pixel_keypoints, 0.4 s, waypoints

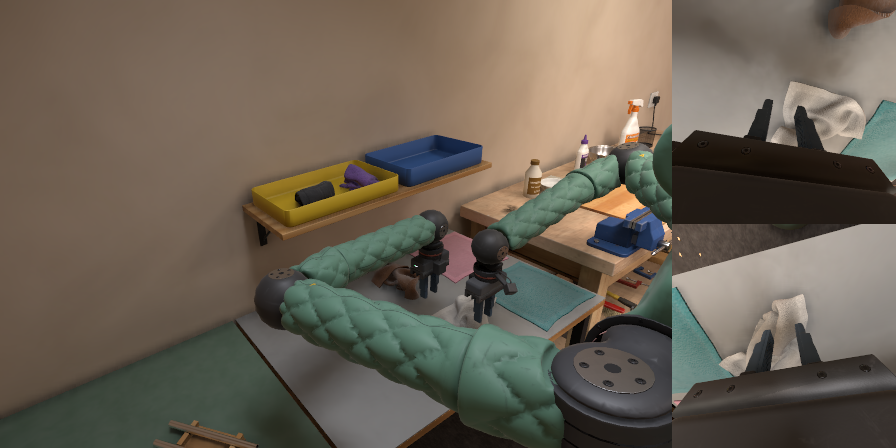R 397 244 1185, 7 90 43, -81 30 -50, 31. L 268 192 1266, 6 90 43, 78 -31 54, 32. Camera 856, -6 -90 -43

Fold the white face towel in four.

R646584494648634494636646494 L596553514601601513588611515
